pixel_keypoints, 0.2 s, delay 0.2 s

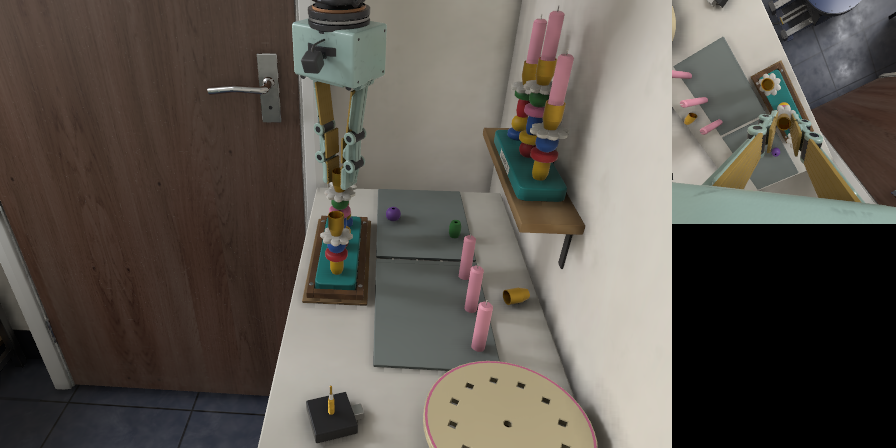R 7 -91 901, 1 84 54, -78 -34 53, 25. Base. Camera 599, -1 -84 -54

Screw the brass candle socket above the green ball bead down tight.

R502317500503423504501415496 B500500500
